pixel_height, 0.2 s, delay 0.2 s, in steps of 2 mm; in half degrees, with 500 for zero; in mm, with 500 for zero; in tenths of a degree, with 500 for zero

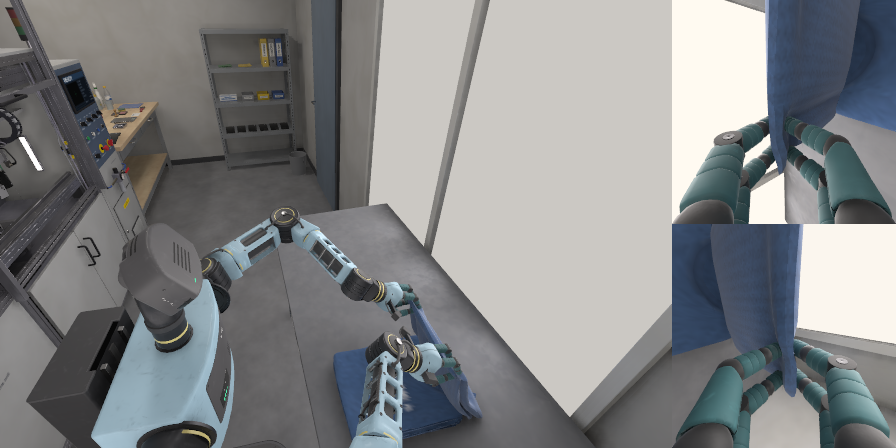R 285 720 435, 79 57 20, 56 -82 14, 3, tips 17 -7 130, 19 12 132, -19 13 133, -19 -6 129. L 234 721 639, 80 57 20, -56 82 -14, 0, tips 19 5 129, 19 -12 133, -19 -11 133, -19 7 131. Base. Camera 1810, 0 56 83, 100 -1 0

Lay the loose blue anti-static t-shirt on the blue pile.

R429380524500500502497t502527482i500457468m500456467r500536472 L396315524499500502499t499475485i500545465m500544465r500460467 B500500500
